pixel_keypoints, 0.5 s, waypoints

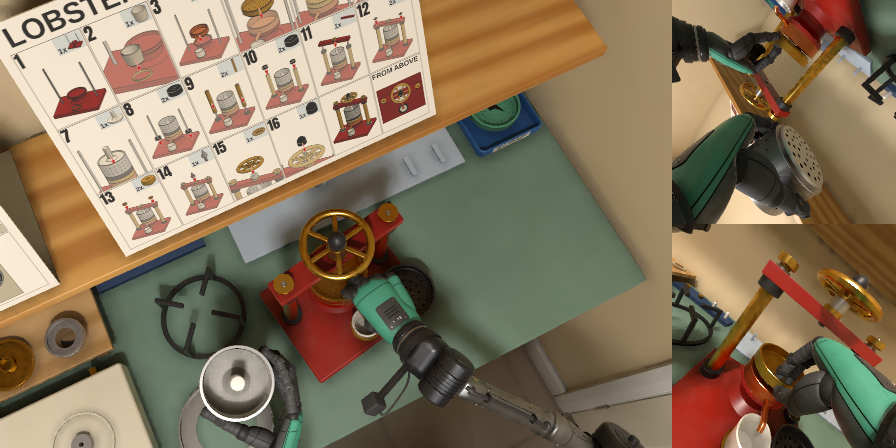R 30 116 1102, -28 -7 96, -51 -83 -21, 0, tips 15 40 123, 24 54 125, 6 54 125, -10 42 56, -22 42 51. L -135 222 957, -72 -69 -1, -67 70 -25, 96, tips 15 8 124, 21 -104 125, 4 -102 126, -12 -102 123, -28 -105 101. Base. Camera 1191, 1 -32 -95

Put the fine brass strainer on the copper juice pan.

R543631508522618508514600507t500501500i500500500m500499500r500500500l501499501 L464826499376779501427696497t498460502i499519504m499518500r500508502l500500500
